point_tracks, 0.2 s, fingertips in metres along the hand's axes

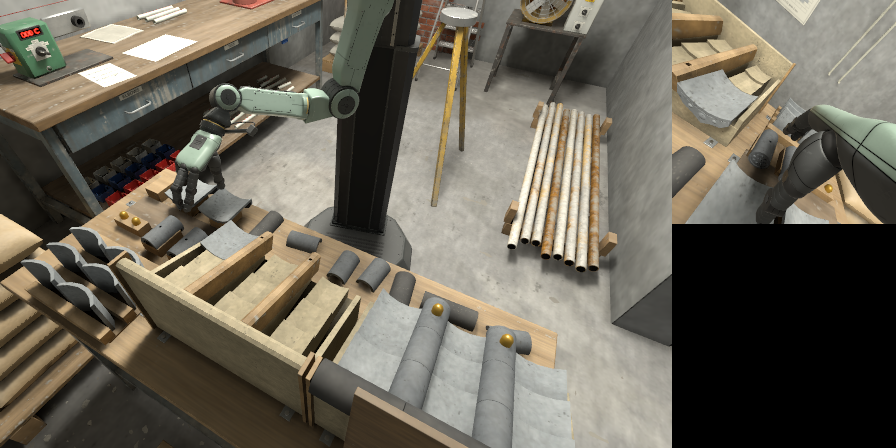R -361 -81 965, -13 82 56, -44 46 -77, 115, tips 19 -14 147, 31 125 149, 8 126 150, -13 49 79. Base. Camera 788, 3 -69 -72
0: (198.9, 152.4, 0.897)
1: (219.8, 184.0, 1.017)
2: (183.4, 203.6, 0.913)
3 thumb: (0.019, -0.014, 0.147)
4 index: (0.031, 0.125, 0.149)
5 middle: (0.008, 0.126, 0.150)
6 ring: (-0.013, 0.049, 0.079)
base: (0.000, 0.000, 0.000)

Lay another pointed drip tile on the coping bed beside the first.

0: (190.1, 149.0, 0.930)
1: (212.7, 177.6, 1.053)
2: (177.5, 198.4, 0.954)
3 thumb: (0.019, -0.014, 0.148)
4 index: (0.031, 0.126, 0.149)
6 ring: (-0.014, 0.048, 0.079)
